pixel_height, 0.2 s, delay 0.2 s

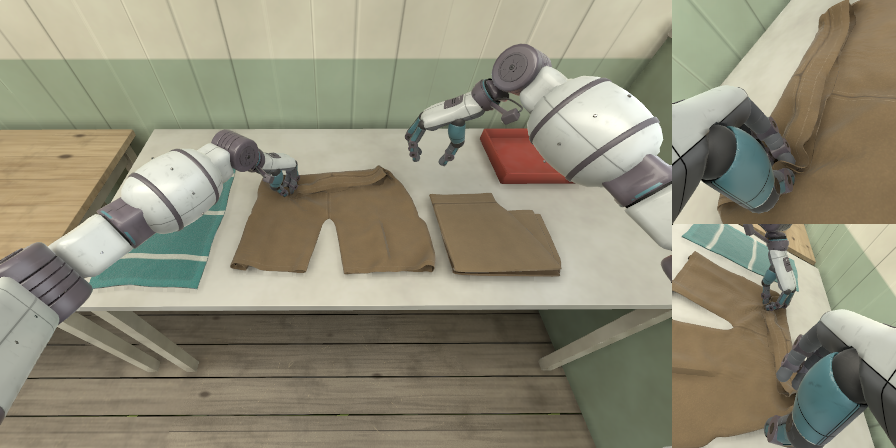R 238 508 612, 0 100 0, -94 0 35, 45, tips 21 26 153, 30 91 155, 5 91 154. L -156 693 669, -1 100 0, -58 0 -82, 0, tips 23 -53 149, 30 -72 153, 6 -70 151. Base. Head 0 52. Camera 715, 0 79 61, 100 0 0

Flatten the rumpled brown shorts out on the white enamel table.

R430155206500500500499t500500500i500500500m500500500 L285190021500500500501t503475489i499521493m501508498 B500500500 E500499
